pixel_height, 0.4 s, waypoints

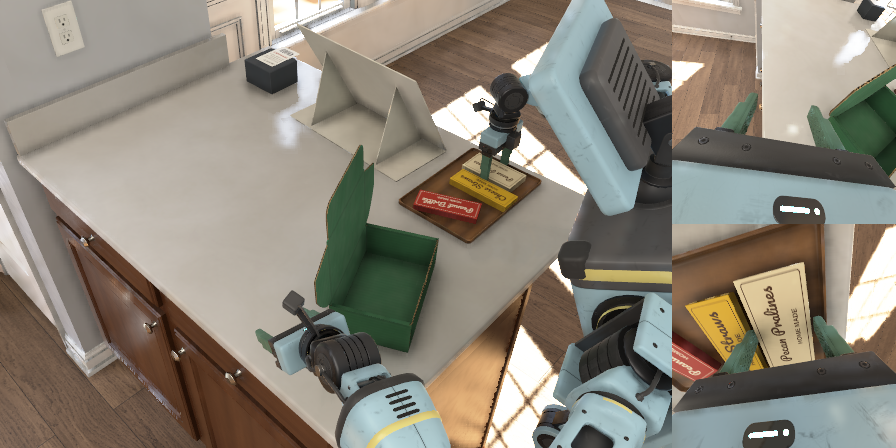R 391 939 1271, 1 100 0, 70 -1 71, 78. L -88 805 660, -48 50 72, 83 0 56, 70. Base. Camera 969, 0 66 75, 100 0 0

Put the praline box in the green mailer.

R493169020 L283325164 B500500500
